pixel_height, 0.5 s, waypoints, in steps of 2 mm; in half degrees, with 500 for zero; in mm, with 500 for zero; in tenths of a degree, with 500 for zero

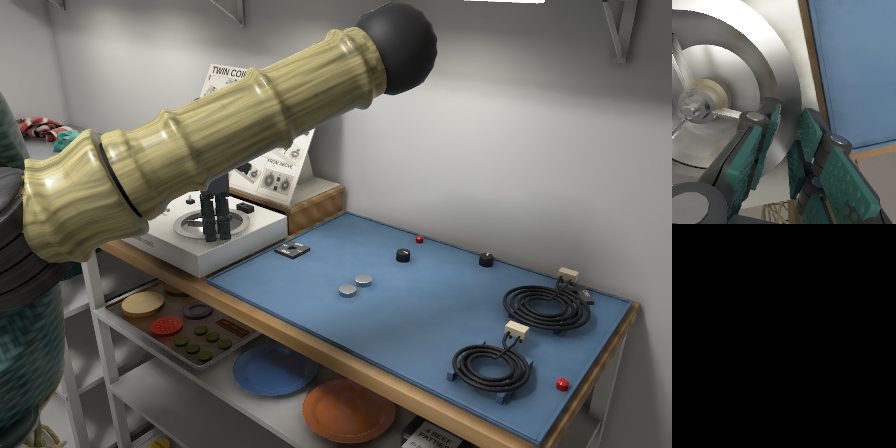R -247 504 1097, 0 100 -1, 34 -1 -94, 19. Base. Camera 1444, 0 41 91, 100 0 0

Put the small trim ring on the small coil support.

R215229469500500500515 B500500500
